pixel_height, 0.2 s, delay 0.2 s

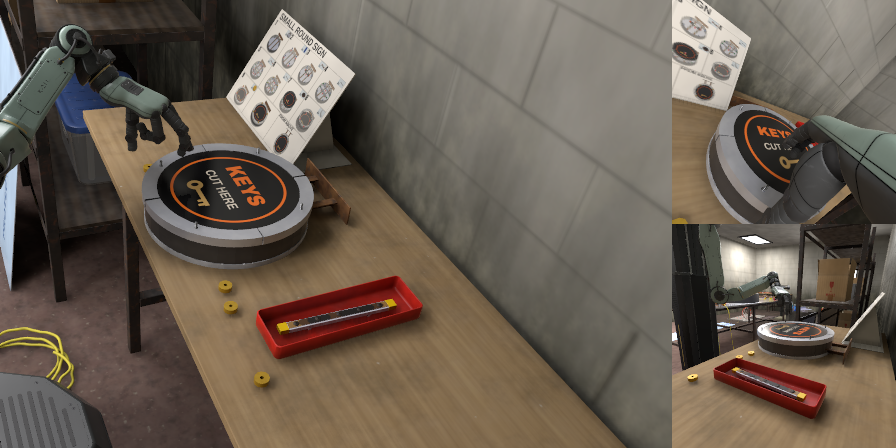R -266 774 1260, 25 97 -5, 94 -26 -23, 108, tips 21 -11 148, 29 121 150, 8 112 151, -14 48 80. Base. Camera 908, 9 59 80, 99 -16 0

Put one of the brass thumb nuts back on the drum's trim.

R158144134499495501502t498505501i502499500m500507499r500500500 B500500500
